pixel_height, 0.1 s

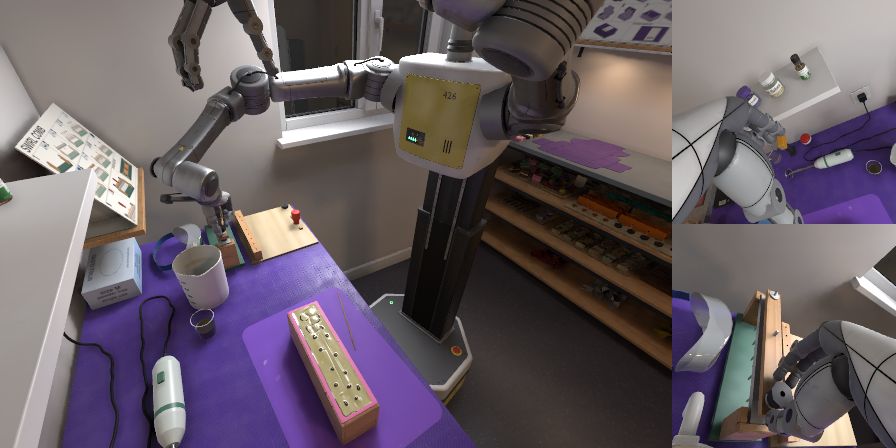R -345 540 748, 1 100 -1, -9 1 100, 33, tips 14 26 134, 26 75 135, 7 75 136, -11 43 71. L -149 81 493, 0 100 0, 74 0 67, 104, tips 9 10 133, 25 -112 135, 6 -113 135, -11 -113 131. Base. Camera 687, -1 58 82, 100 1 0

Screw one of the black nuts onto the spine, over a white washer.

R220226148501444500499t500501500i500500500r500500500 L231071606500500500500 B500500500
